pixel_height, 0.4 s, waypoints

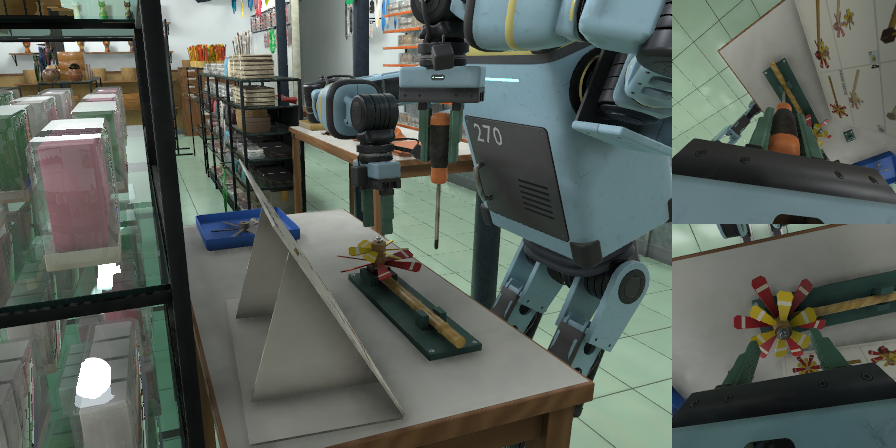R 74 306 1018, 2 100 -9, 37 -9 -92, 70. L 147 135 799, 0 100 -2, -92 0 40, 29. Base. Camera 432, -1 29 96, 100 2 0

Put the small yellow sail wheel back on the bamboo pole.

R374215139463546473500 L438152297500500500471 B500500500
